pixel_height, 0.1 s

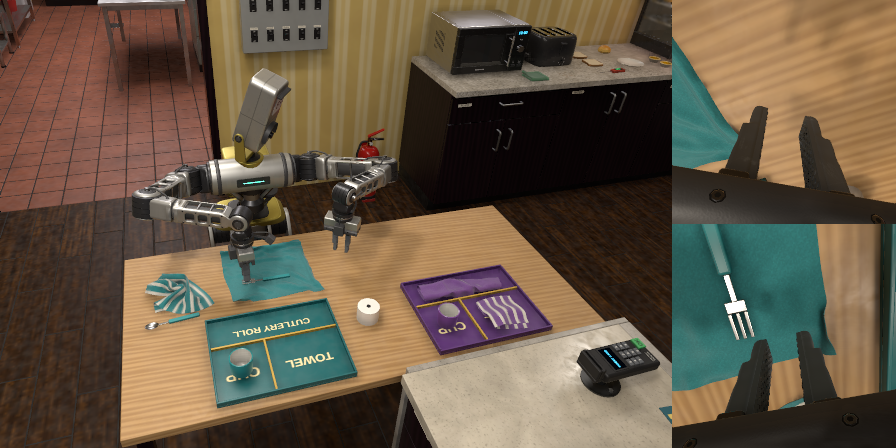R -237 1104 1244, 2 100 -5, 32 -5 -95, 22. L 62 1072 1359, 0 100 0, 95 0 -31, 28. Base. Camera 1178, 2 58 81, 100 -4 0

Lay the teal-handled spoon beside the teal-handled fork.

R233277082501499500506 L340246107500500500501 B500500500
